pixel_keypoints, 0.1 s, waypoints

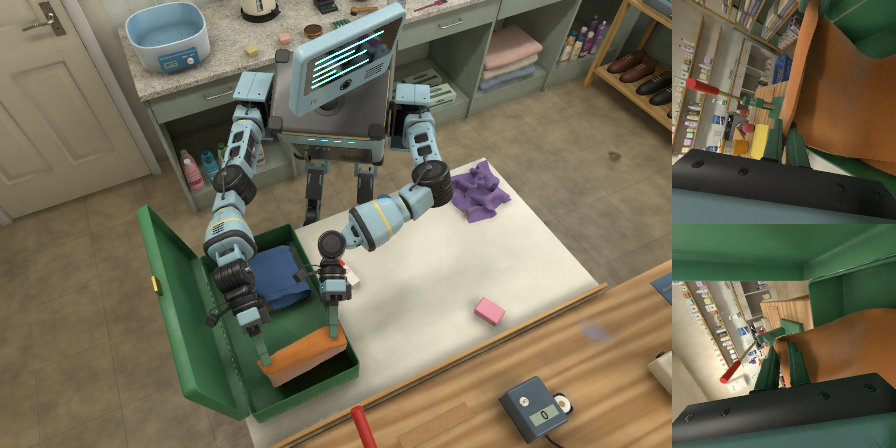R -162 314 1060, 39 91 -13, -15 20 97, 13. L -8 258 1096, 1 98 -20, -17 20 96, 7. Base. Camera 1240, -3 -58 -81

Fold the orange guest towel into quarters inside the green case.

R411629500429702504429700497 L495585501496660497497660504 B500500500
